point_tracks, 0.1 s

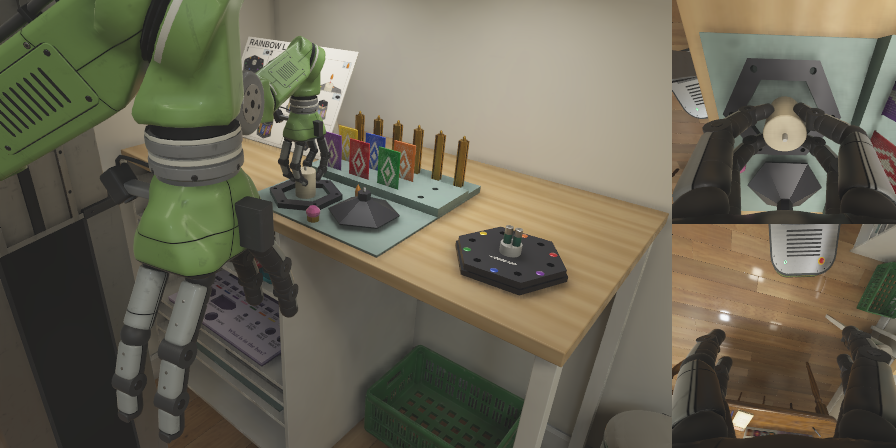R -92 96 410, -1 89 46, 45 -41 79, 126, tips 18 -74 147, 18 74 147, -18 74 147, -18 -74 147. L -70 -108 1173, -1 89 46, 66 -34 67, 20, tips 21 17 144, 18 -19 145, -18 -20 145, -18 21 145. Base. Camera 501, 1 -89 -46
0: (202.0, 207.8, 0.355)
1: (149.9, 409.5, 0.352)
2: (269.7, 296.9, 0.468)
3: (0.018, -0.074, 0.147)
4: (0.018, 0.074, 0.147)
5: (-0.018, 0.074, 0.147)
6: (-0.018, -0.074, 0.147)
10: (303.2, 122.9, 1.117)
11: (310.1, 172.6, 1.186)
12: (297.8, 177.5, 1.159)
13: (0.021, 0.017, 0.144)
14: (0.018, -0.019, 0.145)
15: (-0.018, -0.020, 0.145)
16: (-0.018, 0.021, 0.145)
base: (0.000, 0.000, 0.000)

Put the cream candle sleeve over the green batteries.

0: (201.8, 207.9, 0.355)
1: (149.9, 409.7, 0.352)
2: (269.6, 296.9, 0.468)
10: (303.4, 117.3, 1.111)
11: (308.0, 168.4, 1.175)
12: (300.4, 171.5, 1.158)
13: (0.018, -0.010, 0.129)
14: (0.018, 0.025, 0.117)
15: (-0.018, 0.023, 0.118)
16: (-0.018, -0.024, 0.117)
